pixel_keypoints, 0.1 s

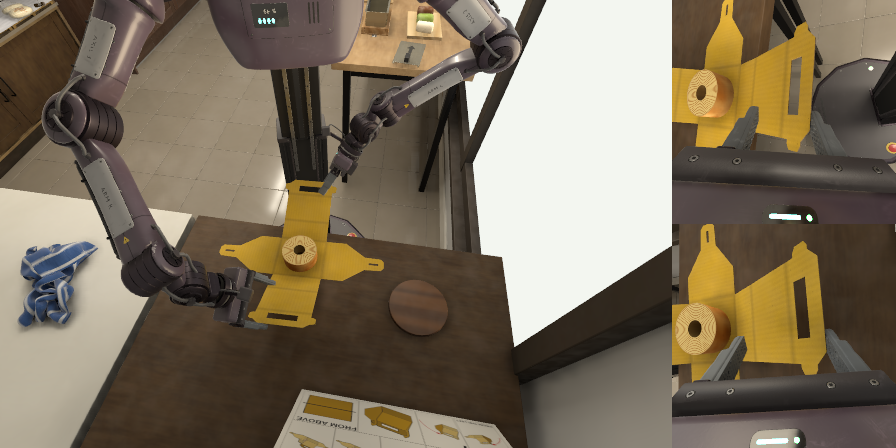R -165 186 778, 52 37 77, -11 92 -37, 90. L -34 -113 1008, -54 73 42, 11 -44 89, 58. Base. Camera 833, -1 -58 -82

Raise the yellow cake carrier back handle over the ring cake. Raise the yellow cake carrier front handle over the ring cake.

R386588476431577473424632489 L509389460489433462485446469 B500500500
